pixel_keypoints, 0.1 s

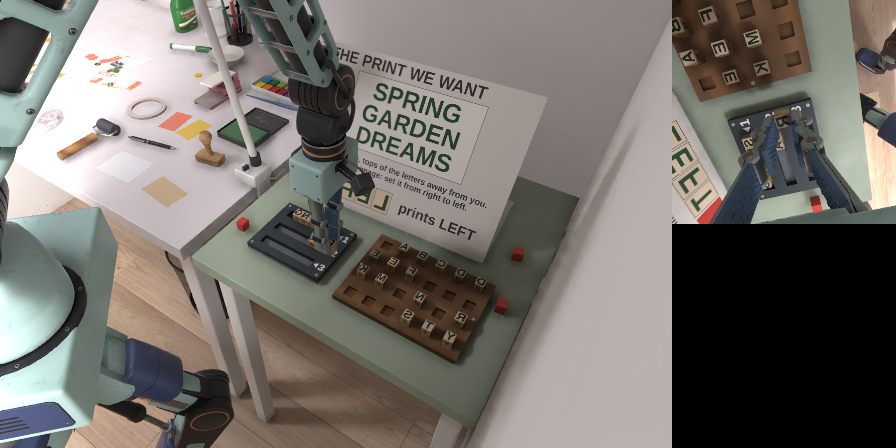R -14 22 812, 1 71 70, -55 59 -59, 17. Base. Camera 673, -1 -70 -71

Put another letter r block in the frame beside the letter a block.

R470414536477490527470501539 B500500500
